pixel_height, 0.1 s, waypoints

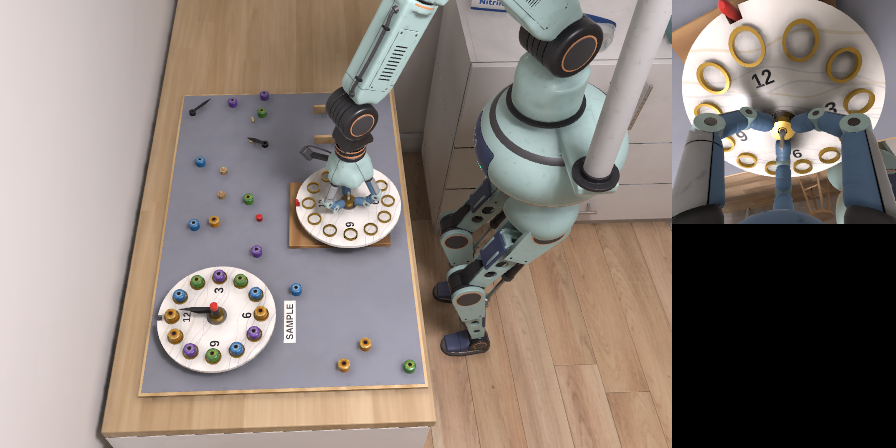R 31 1071 848, 0 100 0, 74 0 67, 22, tips 0 -20 133, 15 8 132, -17 9 133. Base. Camera 1126, 0 81 59, 100 0 0

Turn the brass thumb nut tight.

R347200056500498500508t500496500i504502500m497502500 B500500500
